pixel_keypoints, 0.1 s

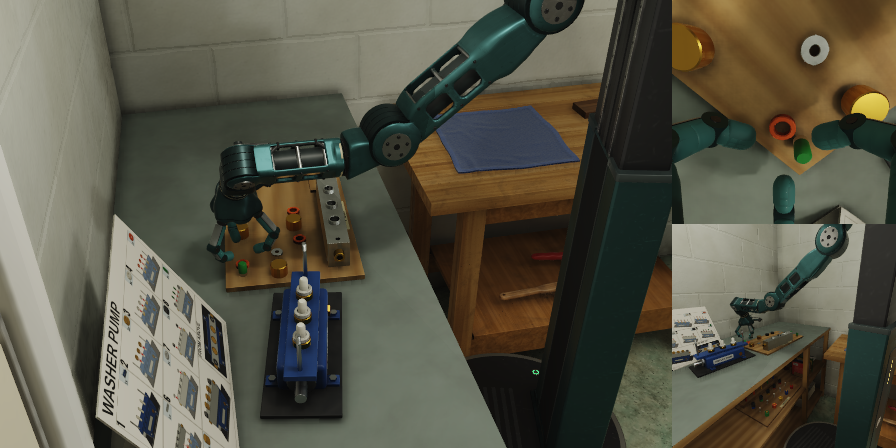R -185 53 1469, 2 81 58, 39 53 -75, 48, tips 0 -33 137, 28 16 137, -28 16 137. Base. Camera 934, -2 -82 -57

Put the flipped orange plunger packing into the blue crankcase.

R399469504t500500500i500500501m500500500 B500500500
